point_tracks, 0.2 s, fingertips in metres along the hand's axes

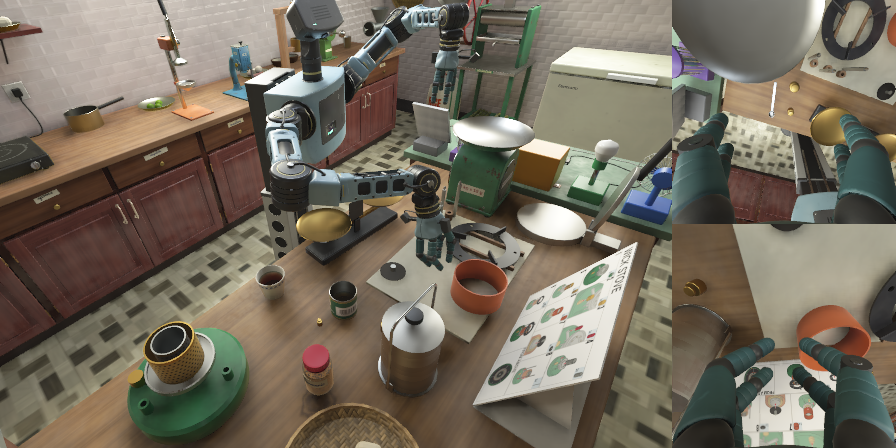R 264 92 922, 28 89 37, 73 -45 52, 25, tips 19 -17 131, 19 24 131, -19 17 131, -19 -21 131. L 353 -431 1176, 5 79 61, -39 58 -71, 112, tips 19 66 131, 19 -66 131, -19 -66 131, -19 66 131. Base. Camera 815, -5 -79 -61
0: (428.7, 217.4, 0.877)
1: (432.3, 263.2, 0.910)
2: (442.3, 254.6, 0.933)
3 thumb: (0.019, -0.017, 0.131)
4 index: (0.019, 0.024, 0.131)
5 middle: (-0.019, 0.017, 0.131)
6 ring: (-0.019, -0.021, 0.131)
10: (447.4, 52.8, 1.103)
11: (438.5, 98.8, 1.129)
12: (445.7, 86.1, 1.223)
13 thumb: (0.019, 0.066, 0.131)
14 index: (0.019, -0.066, 0.131)
15 middle: (-0.019, -0.066, 0.131)
16 ring: (-0.019, 0.066, 0.131)
base: (0.000, 0.000, 0.000)

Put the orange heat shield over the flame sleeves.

0: (428.7, 217.4, 0.877)
1: (433.3, 262.3, 0.912)
2: (441.3, 255.5, 0.931)
3 thumb: (0.019, -0.012, 0.131)
4 index: (0.019, 0.019, 0.131)
5 middle: (-0.019, 0.012, 0.131)
6 ring: (-0.019, -0.015, 0.131)
